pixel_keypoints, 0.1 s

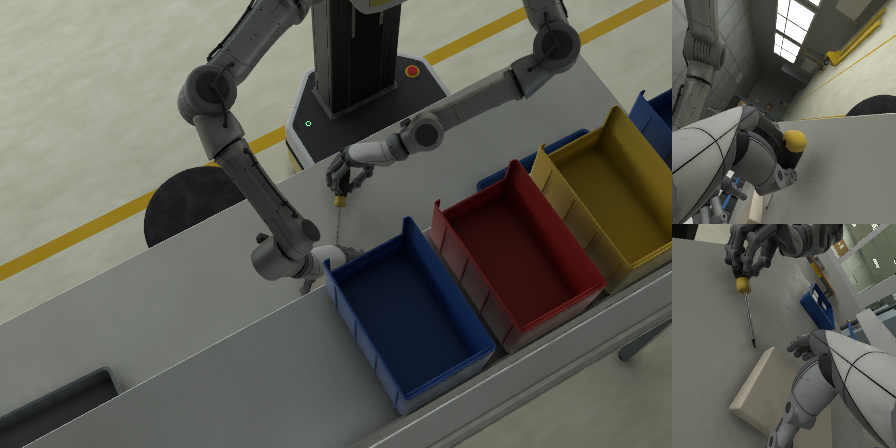R -8 123 1950, 13 58 81, 87 -46 19, 104, tips 7 -24 127, 25 126 127, 6 126 127, -11 127 123. L 15 -90 2040, -42 71 56, 89 21 40, 25, tips 15 -30 134, 25 -71 136, 7 -71 135, -11 -65 131. Camera 1878, -1 -39 -92

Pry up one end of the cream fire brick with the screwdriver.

R488540506t499498499i500500500m500500500r500499500 L531385502511445499501440502t503470489i498519494m500510496
